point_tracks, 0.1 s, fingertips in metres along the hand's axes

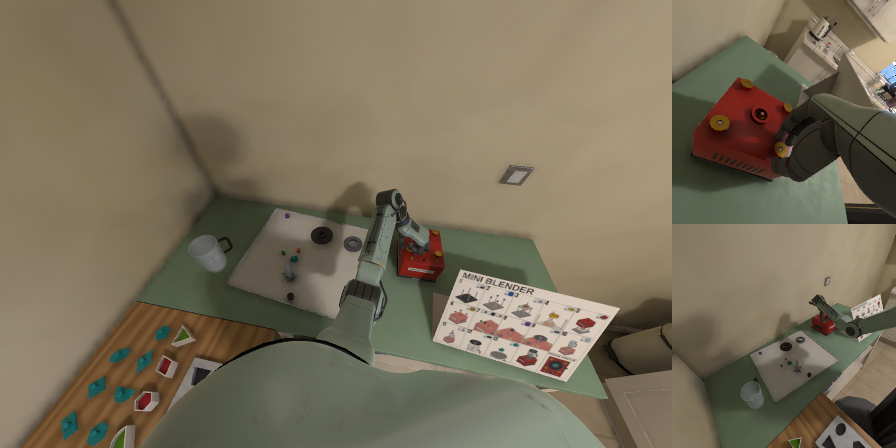R 297 92 899, 0 65 76, 93 27 -23, 31, tips 19 31 149, 31 82 150, 8 82 150, -14 49 78. Base. Head -29 49. Camera 893, 0 -65 -76
0: (417.3, 226.9, 0.808)
1: (402.6, 244.2, 0.905)
2: (415.6, 247.9, 0.893)
3 thumb: (0.019, 0.031, 0.149)
4 index: (0.031, 0.082, 0.150)
5 middle: (0.008, 0.082, 0.150)
6 ring: (-0.014, 0.049, 0.078)
base: (0.000, 0.000, 0.000)
head: (-0.499, 0.861)

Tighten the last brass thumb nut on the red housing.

0: (419.7, 224.7, 0.796)
1: (404.5, 243.6, 0.889)
2: (417.7, 245.1, 0.884)
6 ring: (-0.014, 0.049, 0.079)
